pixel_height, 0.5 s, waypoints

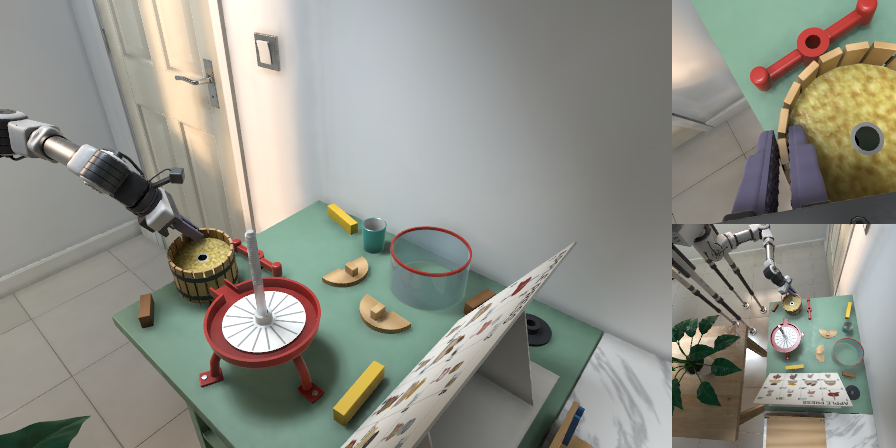R -317 543 793, 50 82 29, 46 4 -89, 9. Base. Camera 646, -1 55 83, 100 2 0

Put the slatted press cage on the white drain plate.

R193224143527500512491 B500500500
